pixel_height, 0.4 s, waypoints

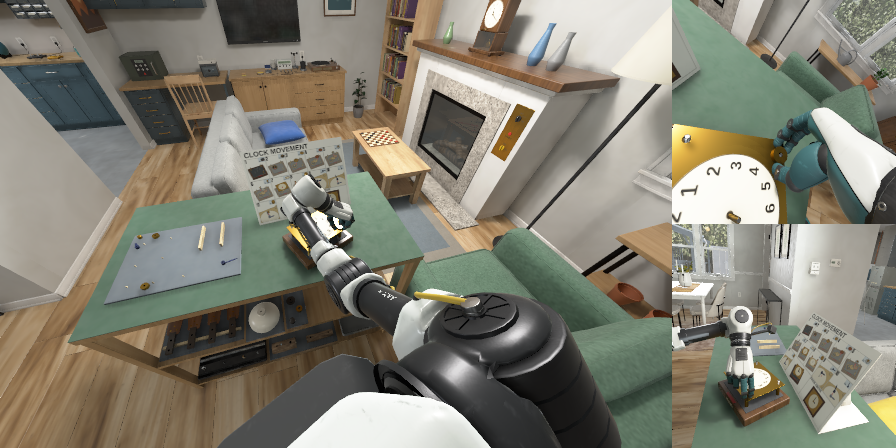R 14 601 570, 0 100 0, 97 0 26, 20, tips 13 28 124, 26 63 126, 7 63 125, -10 43 56, -22 42 51. Base. Head -35 46. Camera 698, 0 72 69, 100 0 0

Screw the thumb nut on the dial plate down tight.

R339225097500412500511t502496501i498506500m500508500r500498507l500498506 B500500500
